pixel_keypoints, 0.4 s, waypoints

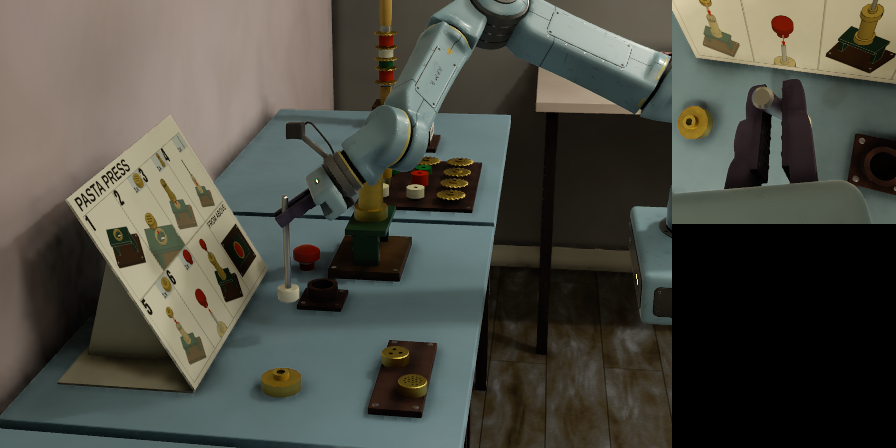R -75 -13 1618, -82 57 8, -15 -34 93, 9. Camera 727, -2 -94 -34

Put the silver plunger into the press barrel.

R548299536482366546482360541
